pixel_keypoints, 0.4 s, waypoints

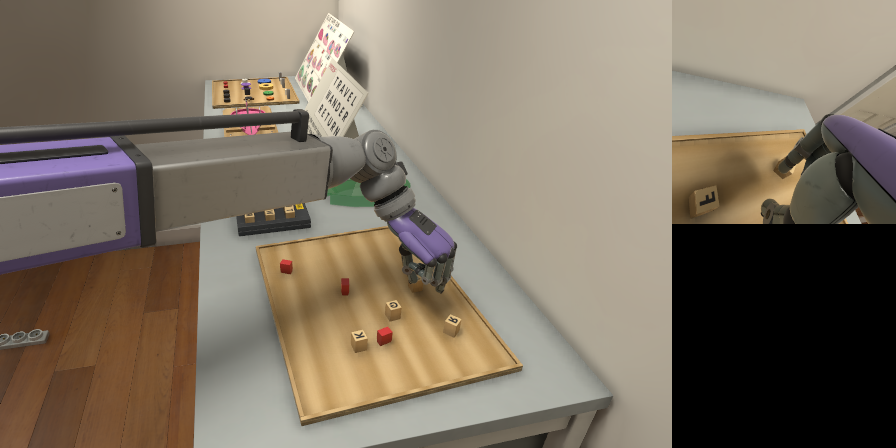R 149 94 779, -1 85 53, 85 28 -44, 14, tips 15 25 122, 15 71 123, 6 36 87, -9 31 78, -18 32 70. Base. Camera 1385, 1 -85 -53

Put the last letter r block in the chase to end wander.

R626522461603608467626623460t500500500i500500500m500500500r500500499l500500501 B500500500
